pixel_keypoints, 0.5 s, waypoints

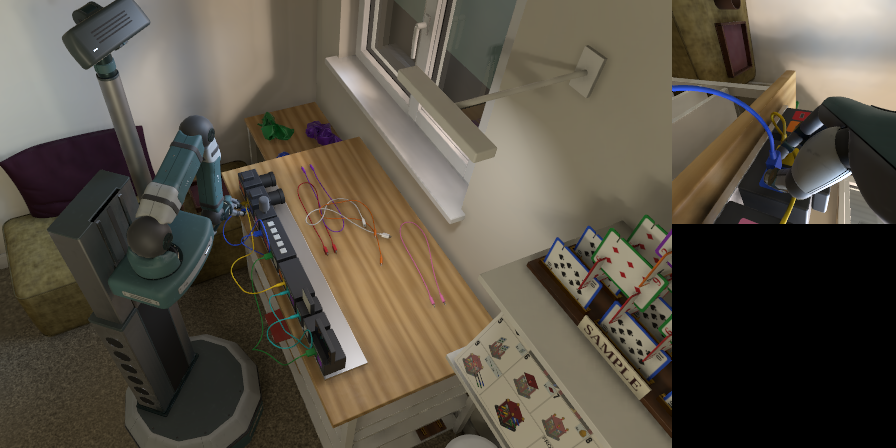R -358 -53 2042, 61 23 76, -46 -69 57, 7, tips 14 31 124, 15 61 125, 7 46 62. Base. Camera 2351, 4 -66 -75

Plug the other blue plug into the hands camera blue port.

R384466500408480502407476498t502513496i502487496m500500500
